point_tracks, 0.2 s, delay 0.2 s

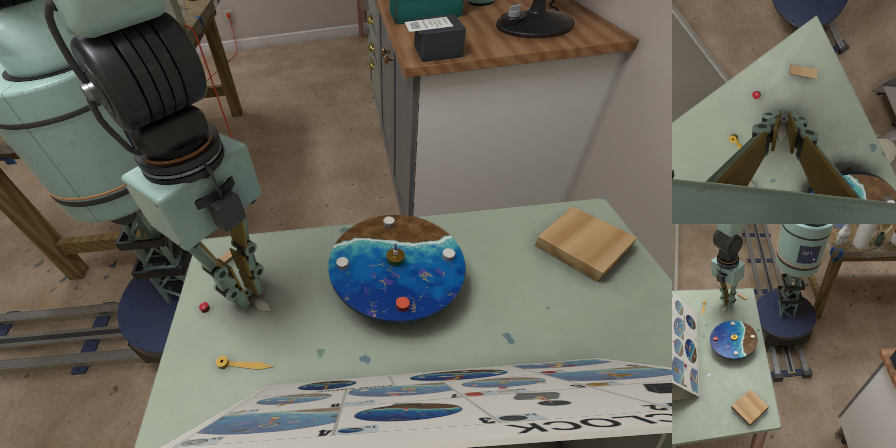R -142 97 592, 10 70 70, 63 -60 50, 14. Camera 493, -11 -70 -70
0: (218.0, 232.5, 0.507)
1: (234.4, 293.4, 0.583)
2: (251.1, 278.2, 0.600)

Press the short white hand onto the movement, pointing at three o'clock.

0: (217.6, 229.9, 0.504)
1: (237.7, 288.2, 0.583)
2: (247.5, 279.4, 0.593)
